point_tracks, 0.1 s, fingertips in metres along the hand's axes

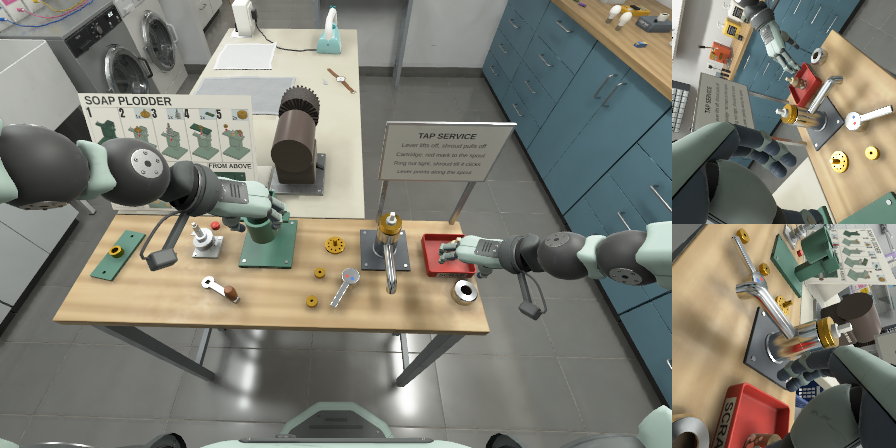R 263 88 615, 8 40 91, -87 -41 26, 66, tips 13 0 105, 20 79 106, 5 79 105, -9 34 55. L -128 0 481, -7 35 94, -97 19 -14, 40, tips 13 -13 105, 20 -65 105, 5 -66 105, -8 -33 55. Base. Head 0 53. Camera 645, 0 -60 -80
0: (482.3, 246.0, 0.506)
1: (481.4, 274.5, 0.604)
2: (440.8, 255.9, 0.626)
3 thumb: (0.013, 0.000, 0.105)
4 index: (0.020, 0.079, 0.106)
5 middle: (0.005, 0.079, 0.105)
6 ring: (-0.009, 0.034, 0.055)
10: (239.0, 190.1, 0.368)
11: (237.9, 226.8, 0.476)
12: (274.9, 219.7, 0.485)
13 thumb: (0.013, -0.013, 0.105)
14 index: (0.020, -0.065, 0.105)
15 middle: (0.005, -0.066, 0.105)
16 ring: (-0.008, -0.033, 0.055)
base: (0.000, 0.000, 0.000)
head: (0.001, 0.927)

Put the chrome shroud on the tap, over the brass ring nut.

0: (494.5, 262.9, 0.511)
1: (491.8, 283.2, 0.614)
2: (449.9, 269.4, 0.631)
10: (238.9, 190.1, 0.368)
11: (237.6, 226.9, 0.476)
12: (275.0, 219.7, 0.485)
13 thumb: (0.012, -0.012, 0.105)
16 ring: (-0.008, -0.034, 0.055)
